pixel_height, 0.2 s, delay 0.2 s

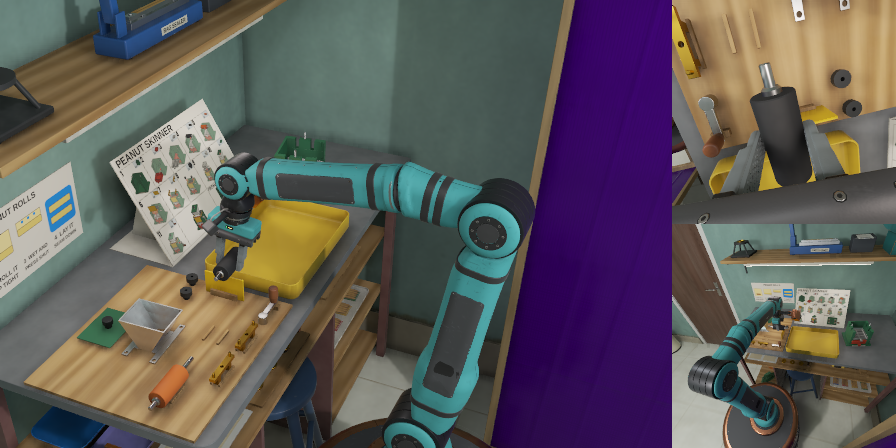R -215 1017 1429, -14 99 1, -93 -14 34, 39. Base. Camera 1146, 1 54 84, 100 -2 0

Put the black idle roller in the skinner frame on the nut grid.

R249217158507496519490 B500500500
